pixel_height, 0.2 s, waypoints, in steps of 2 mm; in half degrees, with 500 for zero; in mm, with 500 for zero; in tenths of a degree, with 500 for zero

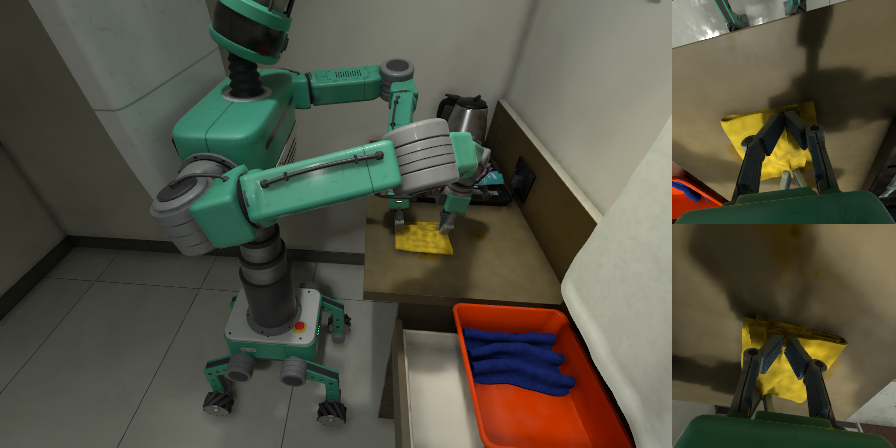R 294 600 693, -8 100 0, -8 -1 -100, 5. L 175 602 715, 14 99 -1, 9 0 100, 4. Base. Camera 1400, 0 64 77, 100 1 0

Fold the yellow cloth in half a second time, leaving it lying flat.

R442228398500500500501 L399224398500500500496 B500500500
